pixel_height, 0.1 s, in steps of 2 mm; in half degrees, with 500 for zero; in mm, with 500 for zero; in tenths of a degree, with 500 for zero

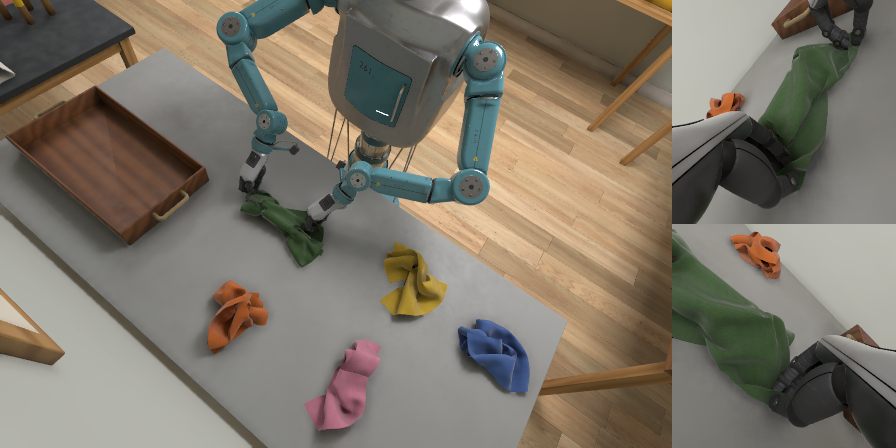R -140 977 644, -1 100 -2, -60 -2 -80, 0, tips 16 42 122, 21 56 124, 5 58 124. L 60 979 533, -1 100 -1, 85 2 53, 4, tips 16 -41 121, 20 -58 123, 4 -62 124. Base. Camera 1792, 10 87 48, 99 -12 0

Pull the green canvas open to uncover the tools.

R254187407500500500501t501505498i500495498m500498499 L317222405500500500506t499505502i501497501m500501501 B500500500
